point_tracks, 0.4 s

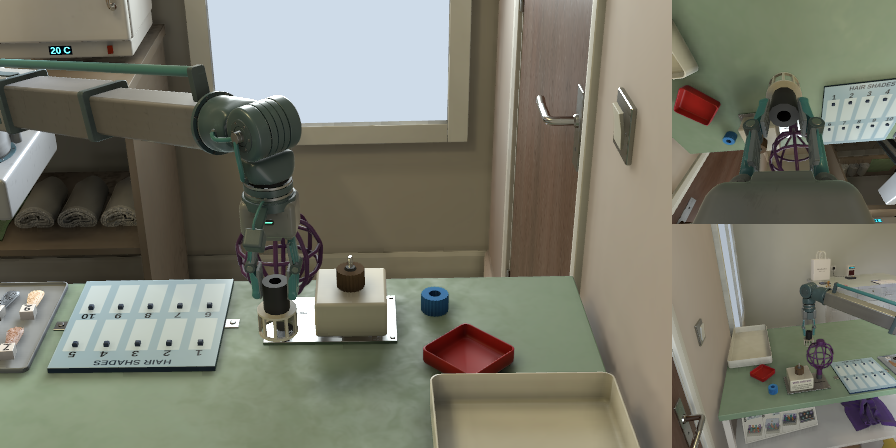R -81 83 1387, 3 88 47, -99 -2 11, 34. Camera 899, -3 -88 -47
0: (268.7, 204.9, 1.331)
1: (294.2, 285.2, 1.384)
2: (254.5, 284.1, 1.390)

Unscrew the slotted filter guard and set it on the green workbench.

0: (245.0, 269.5, 1.358)
1: (258.5, 346.2, 1.411)
2: (244.8, 344.3, 1.417)
